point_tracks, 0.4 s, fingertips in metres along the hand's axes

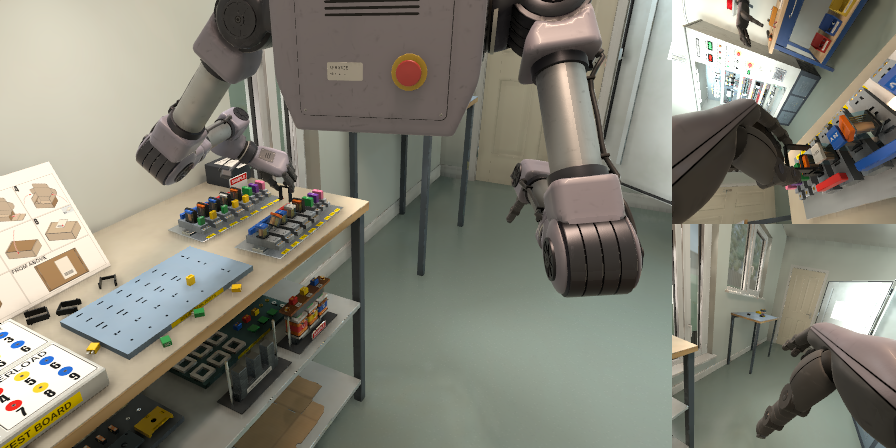R 397 -58 1105, -22 50 84, 39 -74 54, 96, tips 15 -12 123, 26 105 124, 5 106 125, -16 106 122, -40 102 103. L -142 -105 1424, 31 52 80, -93 -3 38, 21, tips 14 -17 126, 22 -63 127, 5 -43 115, -11 -40 67, -27 -38 60. Base. Camera 655, -3 -90 -44
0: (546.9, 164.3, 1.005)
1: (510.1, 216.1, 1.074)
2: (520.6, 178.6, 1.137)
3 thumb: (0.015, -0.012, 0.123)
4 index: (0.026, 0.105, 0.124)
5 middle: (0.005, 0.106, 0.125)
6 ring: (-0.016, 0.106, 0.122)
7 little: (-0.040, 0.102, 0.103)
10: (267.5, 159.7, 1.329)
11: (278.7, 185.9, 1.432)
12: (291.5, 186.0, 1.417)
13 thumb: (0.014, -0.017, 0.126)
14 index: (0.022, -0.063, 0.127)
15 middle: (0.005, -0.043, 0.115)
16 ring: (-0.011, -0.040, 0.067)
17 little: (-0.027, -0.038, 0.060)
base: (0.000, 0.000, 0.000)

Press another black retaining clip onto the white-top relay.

0: (546.9, 164.3, 1.005)
1: (510.1, 216.1, 1.074)
2: (520.5, 178.5, 1.137)
10: (268.0, 162.1, 1.332)
11: (281.7, 187.7, 1.433)
12: (289.9, 187.7, 1.423)
13 thumb: (0.016, -0.029, 0.125)
14 index: (0.021, -0.053, 0.124)
15 middle: (0.005, -0.043, 0.114)
16 ring: (-0.011, -0.039, 0.066)
